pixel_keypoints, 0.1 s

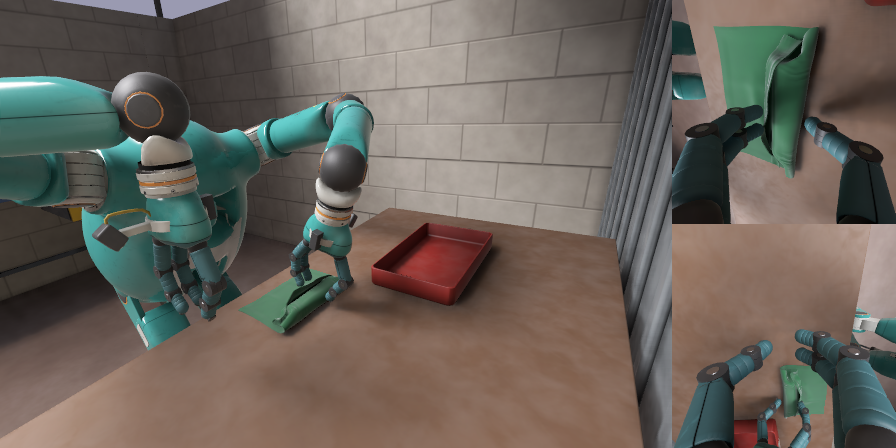R -176 101 436, 6 94 35, -80 -16 58, 24, tips 0 -22 146, 12 20 147, -12 20 147. L -35 113 634, -19 84 50, 79 44 -43, 46, tips 0 32 145, 12 -31 146, -12 -31 146. Base. Camera 358, -5 -94 -34

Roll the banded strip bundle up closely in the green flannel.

R336481480369626477348608484t500499500i500501500m500500500 L492509500496605498466575502t500501500i500500500m500500500 B500500500
